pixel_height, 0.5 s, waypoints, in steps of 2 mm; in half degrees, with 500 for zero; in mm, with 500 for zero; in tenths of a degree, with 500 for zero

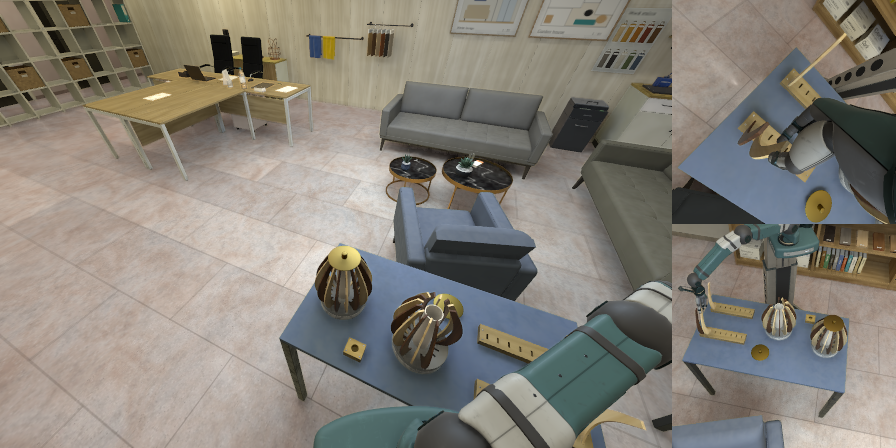R 791 764 363, 25 80 55, -34 60 -72, 6, tips 15 31 124, 16 61 126, 7 44 68. Base. Camera 1820, 0 66 75, 100 0 0

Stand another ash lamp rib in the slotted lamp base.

R610322560500485500494t501512496i502488496m500500496
